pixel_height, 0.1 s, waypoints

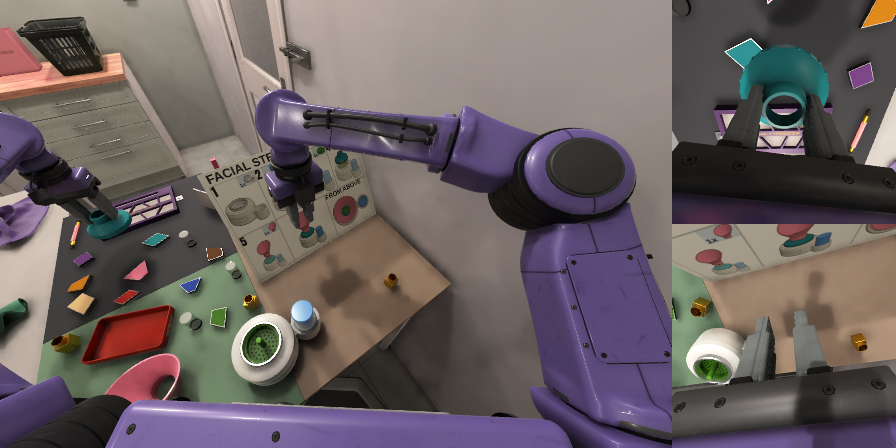R -75 366 326, 0 100 0, 83 0 56, 22. L -603 425 387, 0 100 0, -93 0 -37, 41. Base. Camera 567, 0 77 64, 100 0 0

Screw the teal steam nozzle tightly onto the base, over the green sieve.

R301217201500500500500 L126207157500450499494 B500500500
